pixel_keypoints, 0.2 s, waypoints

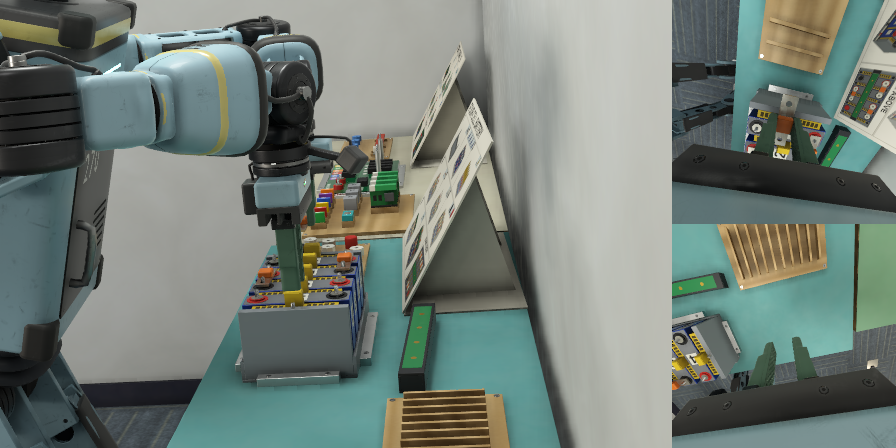R -49 59 1200, 9 97 24, -9 25 -96, 24. L -54 -10 1639, 8 96 26, 99 -6 -10, 20. Base. Camera 572, -9 -96 -26

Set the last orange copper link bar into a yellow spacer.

R446422499459566500454584500 L466383466485499467462500467 B500500500
